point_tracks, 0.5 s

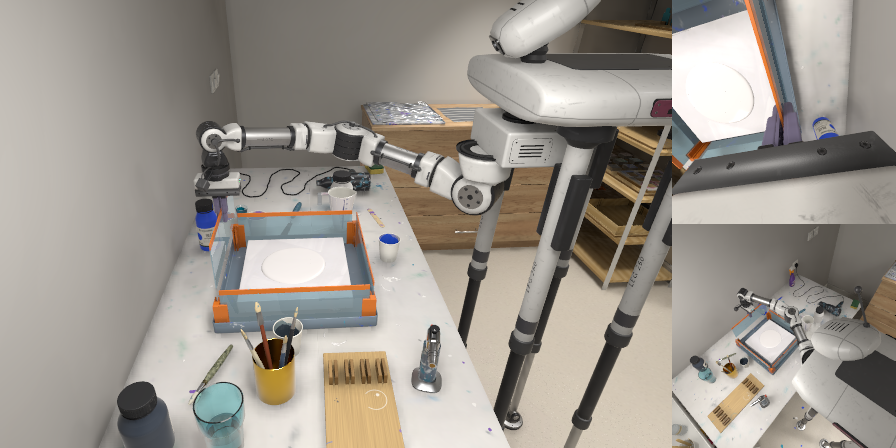R -306 -19 1182, -1 87 50, -100 3 -7, 3. Base. Camera 797, 1 -87 -50
0: (215.8, 174.9, 1.122)
1: (225.8, 215.9, 1.183)
2: (217.3, 216.1, 1.181)
base: (0.000, 0.000, 0.000)

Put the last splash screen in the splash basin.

0: (215.5, 187.0, 1.139)
1: (224.6, 226.8, 1.199)
2: (217.2, 227.0, 1.198)
